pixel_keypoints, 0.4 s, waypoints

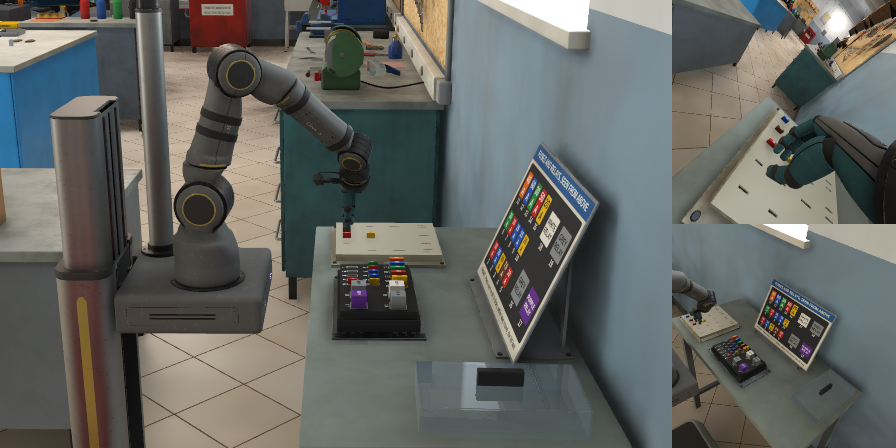R 27 -6 2012, -2 94 33, 4 -33 94, 16, tips 13 25 104, 20 54 106, 5 54 105. Base. Camera 681, 1 -95 -31

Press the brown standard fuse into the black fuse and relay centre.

R511416548510493549510487545t500500500i501500500m500500500 B501501500
